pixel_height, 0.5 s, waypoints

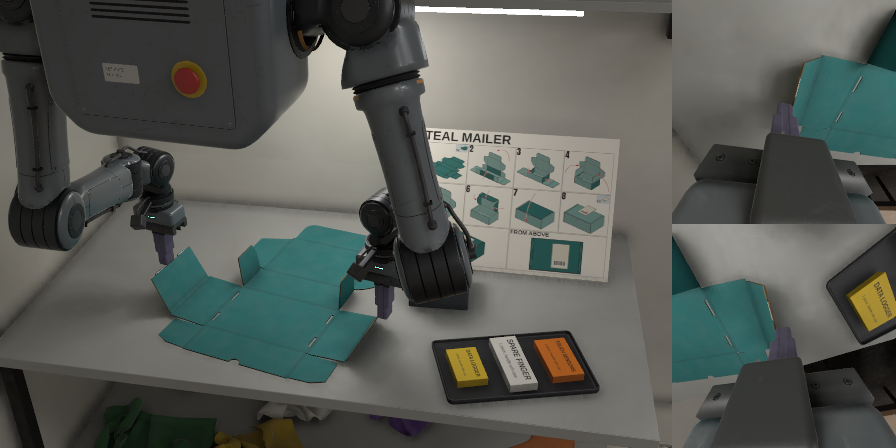R 62 905 1250, 0 100 0, 91 0 -42, 0. L -381 904 1457, 0 100 0, 91 0 -42, 0. Base. Camera 994, -2 50 87, 100 3 0

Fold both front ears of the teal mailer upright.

R402333053500500500501 L149269053500500500500 B500500500
